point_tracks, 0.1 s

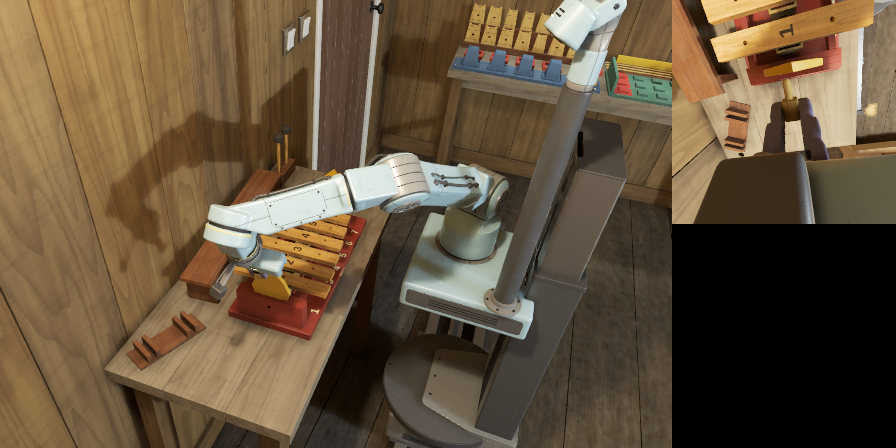R -170 98 1119, 10 49 87, 95 23 -23, 15. Base. Camera 979, 5 -78 -62
0: (239.9, 243.7, 1.015)
1: (246.6, 267.5, 1.123)
2: (261.8, 271.6, 1.115)
base: (0.000, 0.000, 0.000)

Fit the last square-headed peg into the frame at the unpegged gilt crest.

0: (238.7, 265.6, 1.023)
1: (246.5, 287.6, 1.131)
2: (259.5, 291.2, 1.124)
